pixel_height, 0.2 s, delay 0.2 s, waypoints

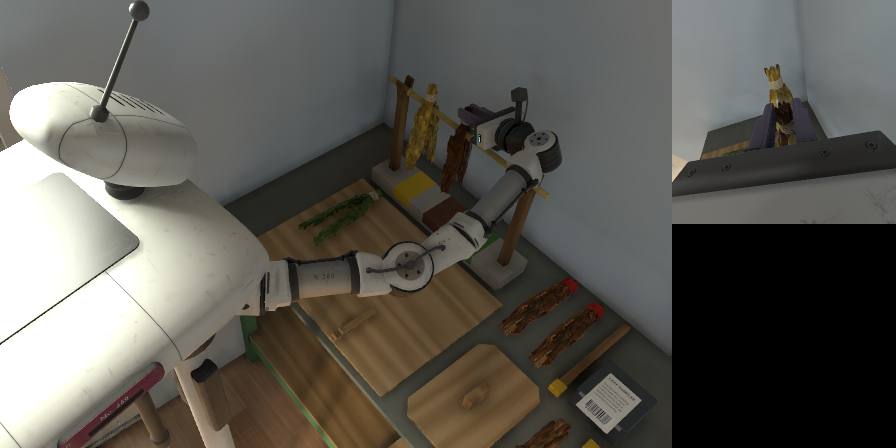R 309 913 1092, -48 27 84, 87 0 50, 22. Base. Camera 1289, 2 77 64, 100 -2 0

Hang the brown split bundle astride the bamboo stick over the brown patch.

R466115366500500500518 B500500500
